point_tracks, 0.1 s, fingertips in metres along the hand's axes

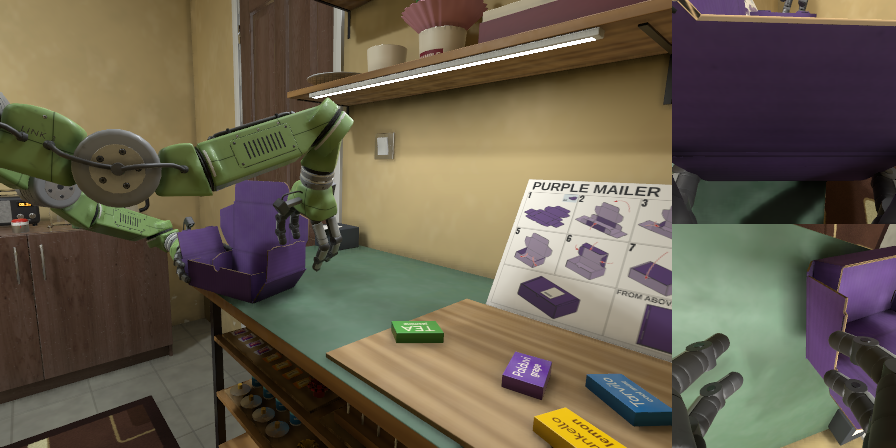R -63 46 763, -18 81 55, -73 -48 48, 80, tips 19 -52 147, 18 44 147, -18 43 147, -18 -45 147. L -309 106 965, 80 31 -52, -57 12 -81, 126, tips 18 90 134, 18 -86 139, -18 -72 145, -18 77 143. Base. Camera 1136, 1 -99 -16
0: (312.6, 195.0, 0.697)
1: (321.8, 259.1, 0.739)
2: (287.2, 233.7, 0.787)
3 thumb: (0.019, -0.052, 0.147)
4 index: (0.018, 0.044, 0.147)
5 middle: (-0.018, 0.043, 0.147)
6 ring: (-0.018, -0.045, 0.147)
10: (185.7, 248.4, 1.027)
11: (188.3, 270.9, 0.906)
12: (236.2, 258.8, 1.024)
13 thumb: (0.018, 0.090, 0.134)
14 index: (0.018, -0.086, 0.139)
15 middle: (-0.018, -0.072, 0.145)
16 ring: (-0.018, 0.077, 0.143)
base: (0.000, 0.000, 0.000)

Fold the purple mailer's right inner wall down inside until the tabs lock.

0: (335.6, 204.7, 0.706)
1: (333.9, 265.8, 0.750)
2: (304.3, 243.6, 0.784)
3 thumb: (0.019, -0.043, 0.147)
4 index: (0.018, 0.032, 0.147)
5 middle: (-0.018, 0.031, 0.147)
6 ring: (-0.018, -0.033, 0.147)
10: (185.9, 248.7, 1.027)
11: (188.5, 271.2, 0.906)
12: (236.4, 259.1, 1.024)
13 thumb: (0.018, 0.089, 0.134)
14 index: (0.018, -0.083, 0.141)
15 middle: (-0.018, -0.037, 0.151)
16 ring: (-0.018, 0.036, 0.151)
